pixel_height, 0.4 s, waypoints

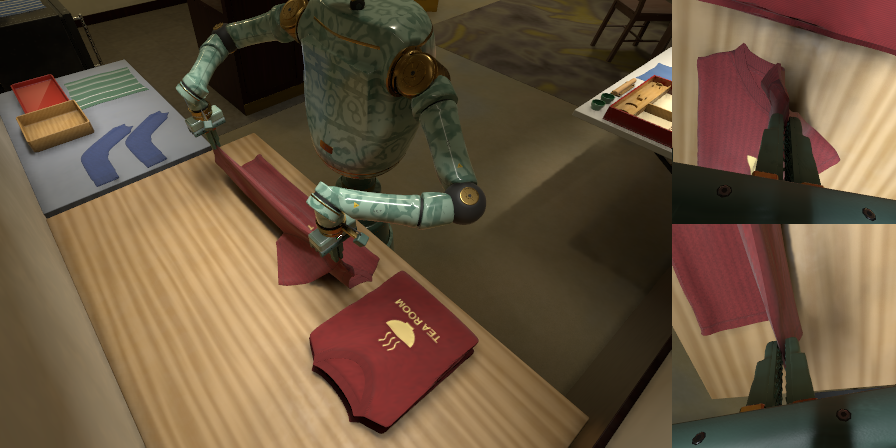R -406 795 1112, 9 99 8, -76 12 -63, 6. L 5 795 634, 10 99 9, -76 13 -63, 4. Base. Camera 949, 0 73 68, 100 0 0

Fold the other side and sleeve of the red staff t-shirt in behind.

R221131188504500496502 L347240188503500495502 B500500500
